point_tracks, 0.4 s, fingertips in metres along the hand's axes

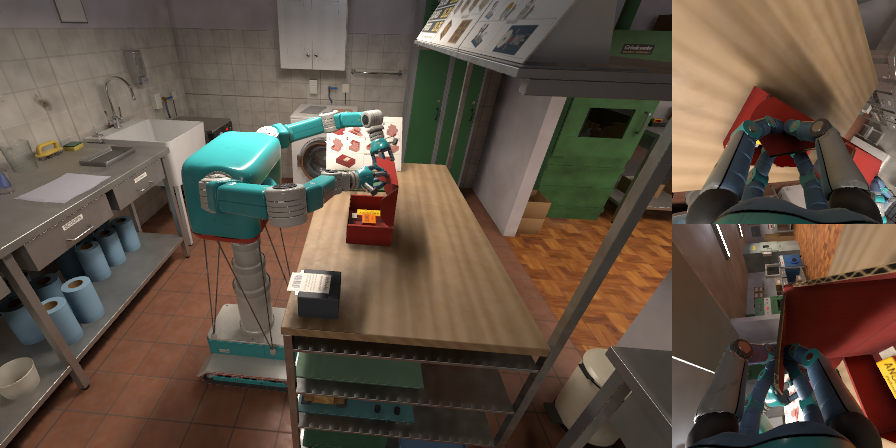R 172 -163 1125, 87 -15 47, -44 21 88, 3, tips 0 -11 119, 5 0 123, 0 5 122, -11 0 121. L 204 -222 1329, 26 96 6, 92 -23 -30, 2, tips 0 9 122, 9 0 122, 0 -6 122, -6 0 122. Base. Camera 688, 3 -85 -52
0: (355.4, 179.1, 1.068)
1: (386.3, 175.1, 1.115)
2: (382.6, 177.3, 1.135)
3 thumb: (0.000, -0.011, 0.119)
4 index: (0.005, 0.000, 0.123)
5 middle: (0.000, 0.005, 0.122)
6 ring: (-0.011, 0.000, 0.121)
10: (377.2, 140.5, 1.321)
11: (387.2, 168.3, 1.326)
12: (382.0, 169.8, 1.332)
13 thumb: (0.000, 0.009, 0.122)
14 index: (0.009, 0.000, 0.122)
15 middle: (0.000, -0.006, 0.122)
16 ring: (-0.006, 0.000, 0.122)
base: (0.000, 0.000, 0.000)

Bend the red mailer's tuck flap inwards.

0: (355.6, 190.6, 1.089)
1: (386.0, 178.4, 1.119)
2: (384.0, 180.9, 1.138)
3 thumb: (-0.001, -0.002, 0.114)
4 index: (-0.025, 0.000, 0.097)
5 middle: (0.000, -0.022, 0.098)
6 ring: (0.014, 0.003, 0.102)
10: (377.1, 140.2, 1.321)
11: (386.9, 168.1, 1.326)
12: (382.1, 169.5, 1.332)
13 thumb: (-0.002, -0.001, 0.117)
14 index: (-0.016, -0.005, 0.102)
15 middle: (-0.004, 0.027, 0.089)
16 ring: (0.020, -0.005, 0.102)
